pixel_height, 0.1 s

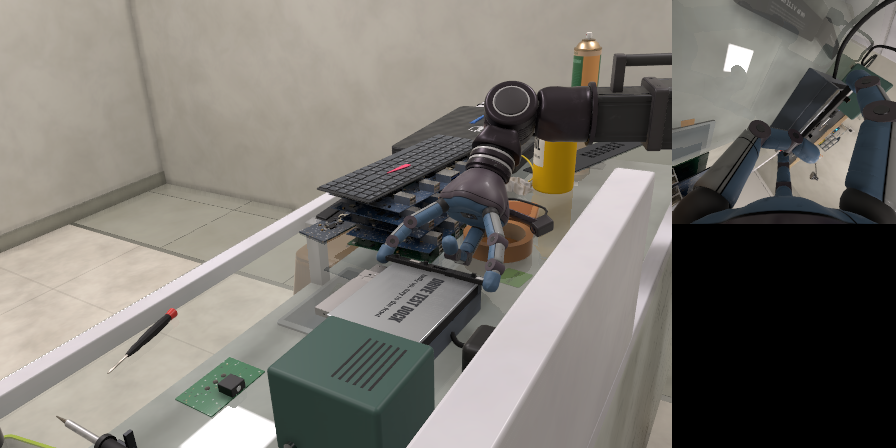R 109 379 669, -45 67 -59, -40 -75 -53, 111, tips 0 29 102, 70 39 146, -71 40 146. Camera 400, -3 40 92, 100 7 0

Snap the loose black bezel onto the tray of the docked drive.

R445278020500500500485t500500500i477493506m523495506
